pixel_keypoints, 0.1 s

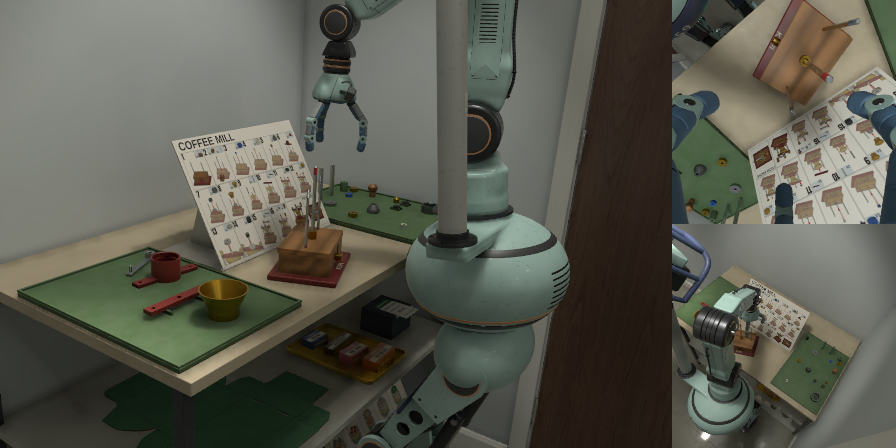R -13 -179 1437, -9 95 30, -98 -13 12, 117, tips 0 -67 147, 57 33 147, -57 33 147. Base. Camera 563, 6 -95 -32

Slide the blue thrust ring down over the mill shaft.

R506287532528371535476364529t500506500i490494500m510494500 B500500500
